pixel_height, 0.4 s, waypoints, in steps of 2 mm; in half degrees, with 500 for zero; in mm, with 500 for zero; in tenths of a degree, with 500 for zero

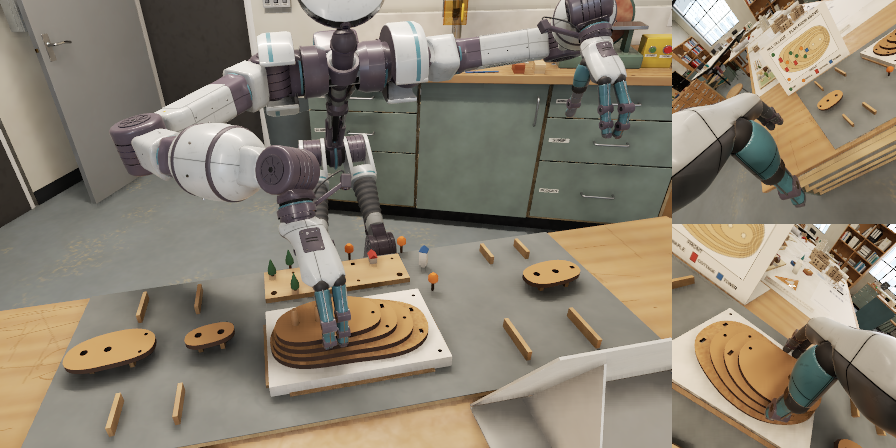R -44 532 597, 1 100 0, 27 0 -96, 99, tips 21 -2 153, 30 118 155, 6 117 154. L 543 352 989, 0 100 0, -15 0 99, 119, tips 21 14 152, 30 -130 154, 6 -130 154. Base. Camera 1393, -3 51 86, 100 6 0

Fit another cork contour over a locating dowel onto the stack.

R327310433500500500504t500499500i500501499m500502500 L589119521 B500500500
